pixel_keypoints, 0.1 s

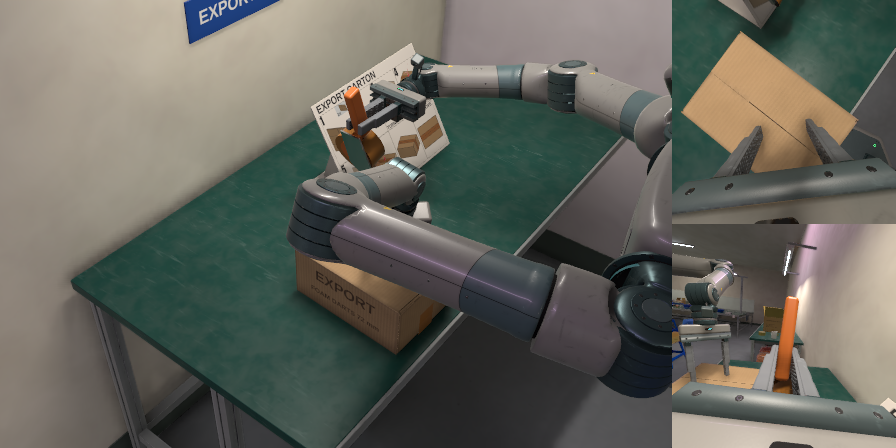R 46 -214 1656, -67 48 -56, -74 -42 53, 22. L 112 72 1570, -2 57 82, 100 -5 6, 80. Base. Camera 1204, 0 -77 -64

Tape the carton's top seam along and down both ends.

R529346494497368489491363483 L557505502577552502527555502 B500500500
